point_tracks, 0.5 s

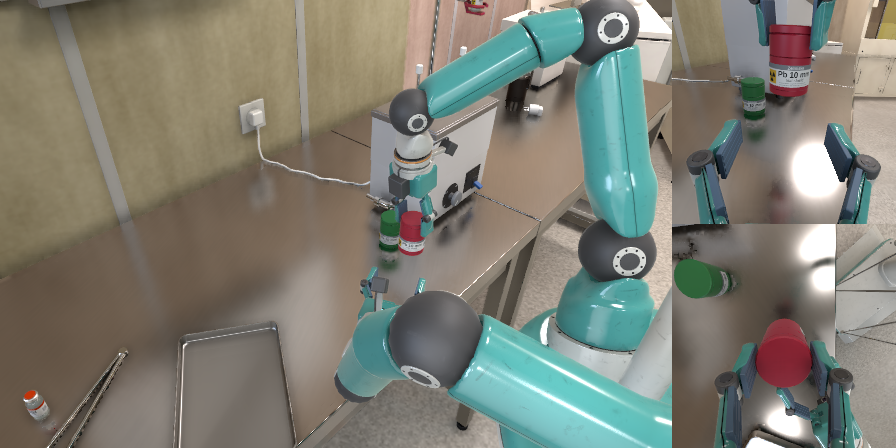R 147 -6 925, 12 73 67, 67 44 -60, 50. L 115 104 917, 35 -56 75, 94 20 -29, 78. Camera 710, 0 -80 -60
0: (412.0, 169.0, 0.844)
1: (399.2, 212.1, 0.946)
2: (427.4, 228.2, 0.904)
10: (378.2, 324.0, 0.827)
11: (422.3, 284.6, 0.903)
12: (371.4, 272.2, 0.931)

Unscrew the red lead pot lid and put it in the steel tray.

0: (404.2, 190.8, 0.817)
1: (389.2, 235.1, 0.913)
2: (418.3, 246.2, 0.886)
10: (378.4, 324.1, 0.826)
11: (422.5, 284.7, 0.903)
12: (371.6, 272.3, 0.931)
